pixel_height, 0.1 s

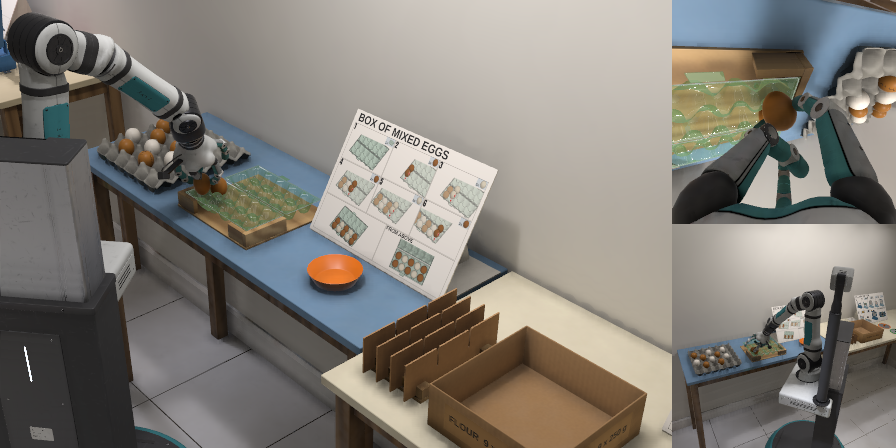R -321 1052 2079, 5 86 51, 9 -51 86, 104, tips 0 28 100, 27 -9 151, 45 61 146, -45 61 146, -24 -8 151. Base. Camera 1137, 0 50 87, 100 0 0

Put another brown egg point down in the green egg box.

R202182066500500500499t500500500i494500498m500501500r500501500l507501498 B500500500
